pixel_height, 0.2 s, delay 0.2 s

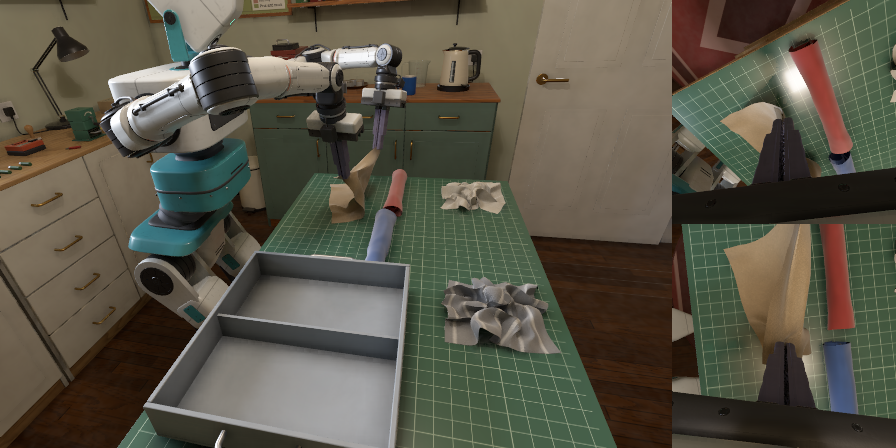R 3 372 915, 12 96 25, 89 1 -46, 2. L 113 371 1125, -14 96 -24, 86 0 -51, 2. Base. Camera 508, -3 50 87, 100 5 0

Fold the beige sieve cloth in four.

R344171135500500500502 L377144136500500500501 B500500500
